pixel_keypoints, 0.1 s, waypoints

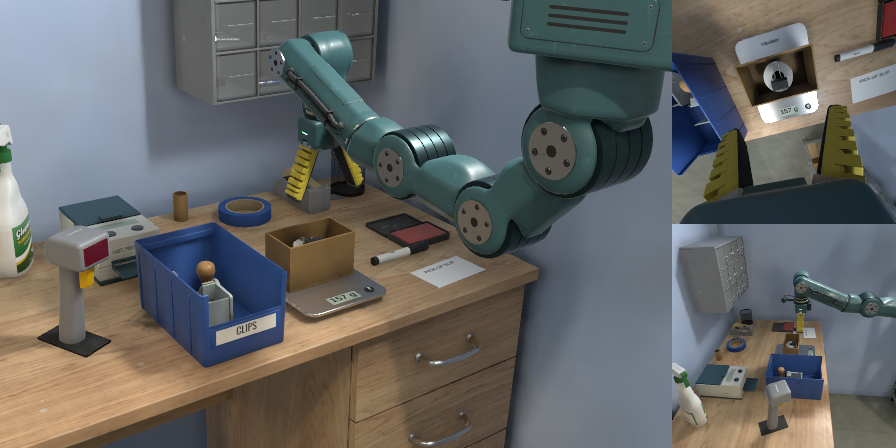R -19 -53 1447, -1 92 40, 81 -23 54, 92. Base. Camera 714, 3 -92 -39

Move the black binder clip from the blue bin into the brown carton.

done
